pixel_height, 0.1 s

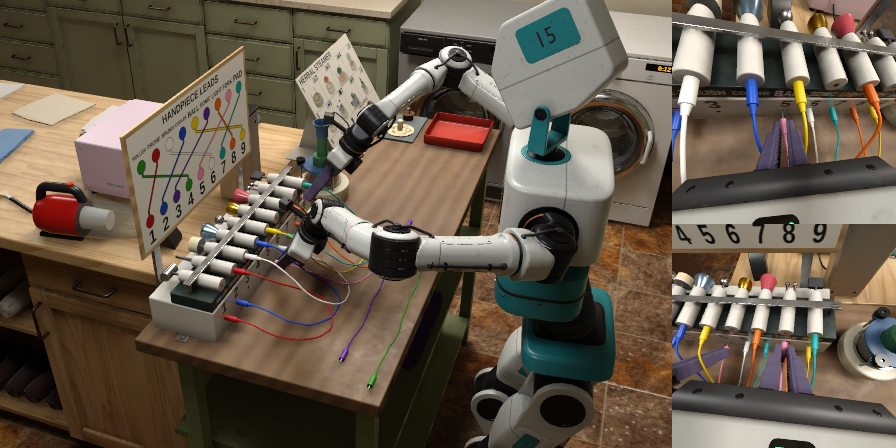R -67 980 1631, -58 81 9, 36 16 92, 11. L -130 1069 1468, -43 79 43, 33 -31 89, 11. Base. Camera 1119, 0 55 84, 100 0 0

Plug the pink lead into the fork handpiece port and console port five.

R307192140500500500489 L279259051500500500489 B500500500
